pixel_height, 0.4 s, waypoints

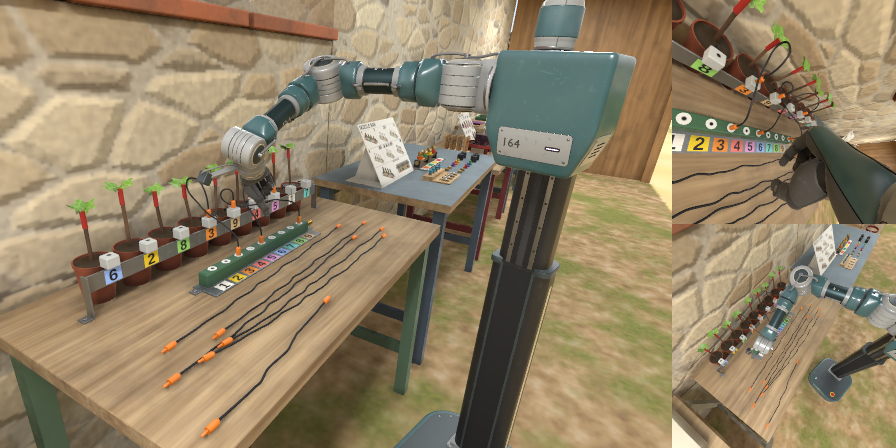R -162 355 970, 38 91 20, -41 -3 91, 10, tips 15 29 124, 15 65 126, 6 44 74, -10 41 66, -22 39 59. Base. Camera 558, 2 37 93, 100 -6 0

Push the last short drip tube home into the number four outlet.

R297239149519455475500t500500500i500500500m500500499r500500500l500500500 B500500500
